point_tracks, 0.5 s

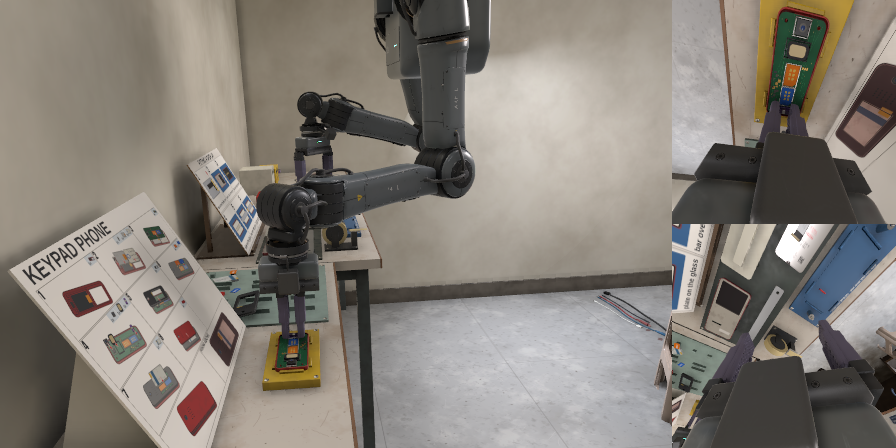R -59 -126 1527, 5 97 24, 68 -21 70, 94. L -71 174 897, 5 97 25, -100 6 -3, 14. Base. Camera 1213, -5 -97 -24
0: (311.6, 136.0, 1.498)
1: (299.6, 181.7, 1.487)
2: (328.1, 175.6, 1.567)
10: (287.4, 259.0, 0.868)
11: (282.0, 328.1, 0.897)
12: (302.6, 326.8, 0.898)
base: (0.000, 0.000, 0.000)

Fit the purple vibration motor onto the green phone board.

0: (311.6, 136.0, 1.498)
1: (299.6, 181.7, 1.487)
2: (328.1, 175.6, 1.566)
10: (287.4, 259.5, 0.868)
11: (280.5, 328.6, 0.897)
12: (304.0, 327.1, 0.898)
